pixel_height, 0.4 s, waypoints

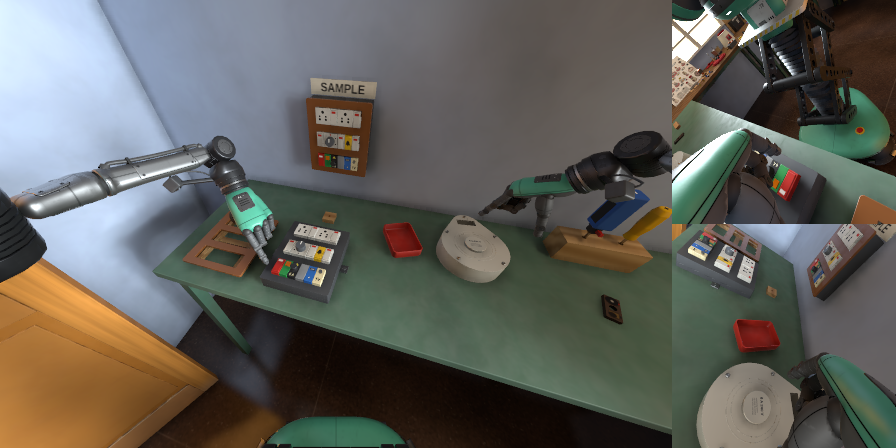R 416 371 391, 1 100 -2, -77 2 64, 72, tips 15 -12 123, 15 105 124, 6 44 74, -10 40 66, -22 39 59. L -199 417 358, 0 100 -1, -64 0 77, 71, tips 15 12 123, 16 -104 124, 6 -43 74, -10 -40 66, -21 -39 60. Base. Head 0 38. Camera 538, 0 69 72, 100 0 0

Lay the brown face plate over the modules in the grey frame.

R508221168500500500499t500501501i499500500m500500500r500500500l500500500 L253244121500500500499t500500501i500499500m500500500r500500499l500500500 B555485603
